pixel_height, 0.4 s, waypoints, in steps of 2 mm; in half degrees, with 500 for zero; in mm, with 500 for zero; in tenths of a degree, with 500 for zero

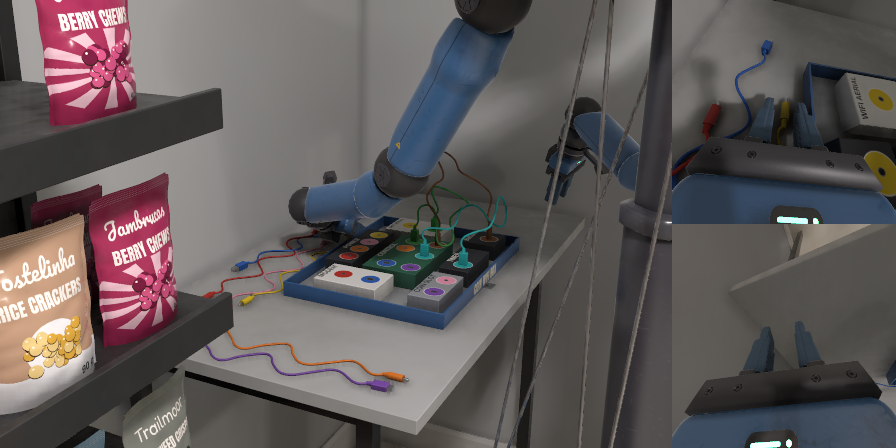R 506 588 1910, -11 92 38, -66 22 -72, 32. L 33 650 1847, 44 50 75, 86 0 -50, 30. Base. Camera 1468, 0 33 95, 100 1 0

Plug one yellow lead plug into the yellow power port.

R555193440 L352229408500500500470 B500500500
